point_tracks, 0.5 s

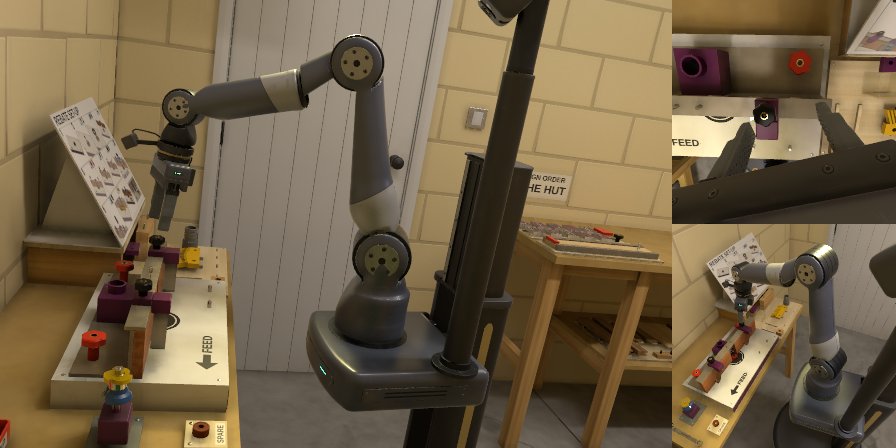R -349 -11 1187, -27 94 20, -47 -31 83, 70. Base. Camera 542, 15 -95 -26
0: (171.9, 158.9, 1.164)
1: (163.8, 224.4, 1.150)
2: (153.4, 210.7, 1.224)
base: (0.000, 0.000, 0.000)

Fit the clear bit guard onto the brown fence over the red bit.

0: (192.9, 175.2, 1.297)
1: (164.9, 227.6, 1.263)
2: (160.0, 215.0, 1.343)
